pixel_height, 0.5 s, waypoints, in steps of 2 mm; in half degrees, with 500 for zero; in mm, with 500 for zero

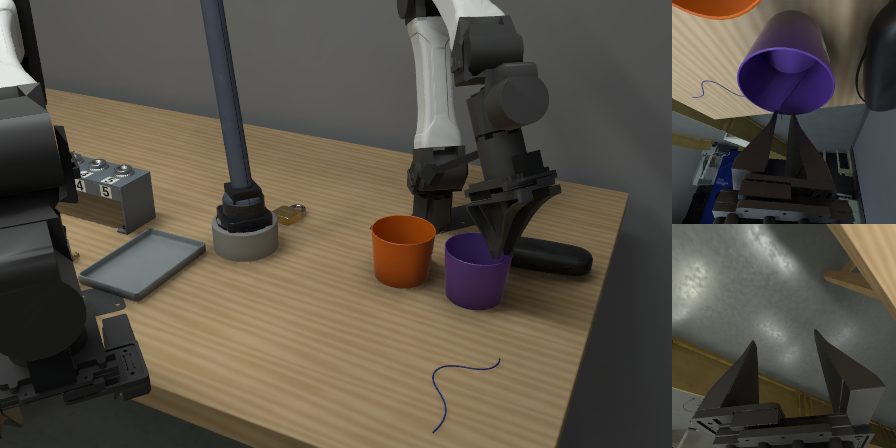R -231 414 466, 3 100 0, 91 -3 42, 75. L 215 445 788, 24 88 -42, 86 1 51, 18. Camera 1333, 0 46 89, 100 0 0

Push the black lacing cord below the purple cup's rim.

R065398459 L500249443500500500496
